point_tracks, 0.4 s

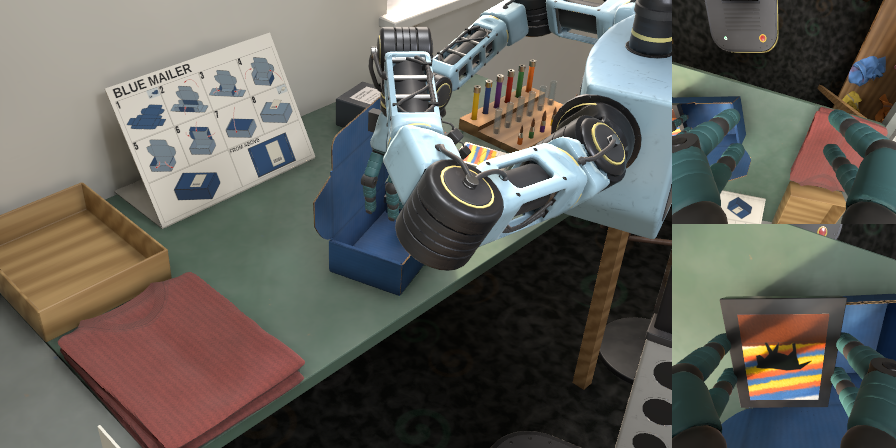R 166 -61 1625, 1 81 58, -52 50 -69, 89, tips 19 -53 132, 19 52 132, -19 53 132, -19 -53 132. L 91 -47 1236, 0 82 57, -51 49 -70, 78, tips 19 47 131, 19 -47 131, -19 -47 131, -19 47 131. Base. Camera 1807, 0 -82 -58
0: (423.8, 137.7, 1.556)
1: (433.1, 178.6, 1.663)
2: (407.7, 205.4, 1.588)
3: (0.019, -0.053, 0.132)
4: (0.019, 0.052, 0.132)
5: (-0.019, 0.053, 0.132)
6: (-0.019, -0.053, 0.132)
10: (400.1, 118.8, 1.168)
11: (380.7, 207.1, 1.202)
12: (411.5, 176.0, 1.271)
13: (0.019, 0.047, 0.131)
14: (0.019, -0.047, 0.131)
15: (-0.019, -0.047, 0.131)
16: (-0.019, 0.047, 0.131)
base: (0.000, 0.000, 0.000)

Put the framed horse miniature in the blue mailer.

0: (397.1, 145.3, 1.524)
1: (404.8, 188.1, 1.628)
2: (383.1, 212.2, 1.561)
3: (0.019, -0.036, 0.133)
4: (0.019, 0.024, 0.132)
5: (-0.019, 0.026, 0.132)
6: (-0.019, -0.026, 0.132)
10: (400.0, 119.4, 1.167)
11: (380.4, 207.8, 1.201)
12: (411.5, 176.4, 1.270)
13: (0.019, 0.048, 0.131)
15: (-0.019, -0.048, 0.132)
16: (-0.019, 0.048, 0.131)
